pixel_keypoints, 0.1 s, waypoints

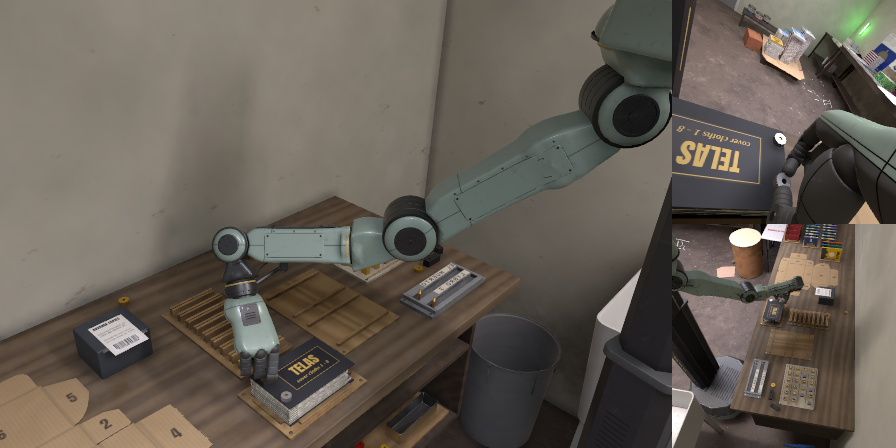R -143 297 1193, -3 87 48, 35 46 -81, 5, tips 22 39 128, 24 71 130, 8 54 76, -13 52 67. Base. Camera 899, 3 -88 -48

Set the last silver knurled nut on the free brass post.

R423653495423721493425731497t501503499i501496498m500500500r500500500 B500500500
